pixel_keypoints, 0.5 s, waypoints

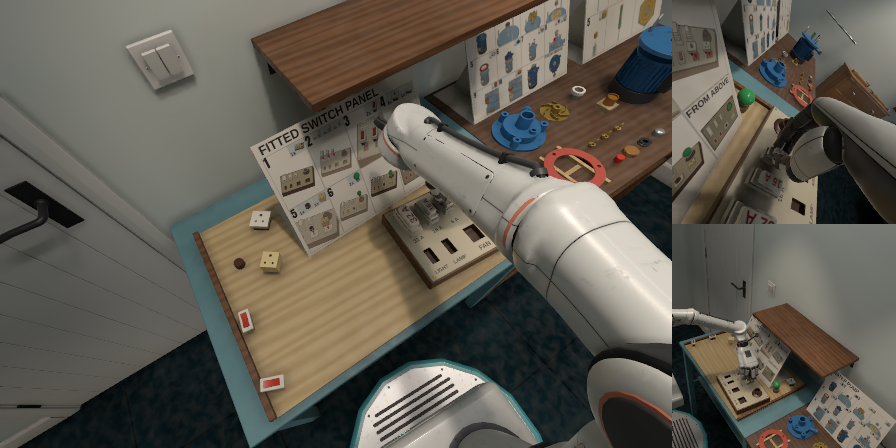R 262 -73 720, 14 54 83, 88 -45 14, 7, tips 22 52 176, 33 81 178, 10 81 177, -14 61 79, -31 59 72. Base. Camera 701, -9 -51 -85

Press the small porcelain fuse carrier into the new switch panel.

R616408522603462519610457517t504531487i497482493m498485493r500500500l501500500 B500500500
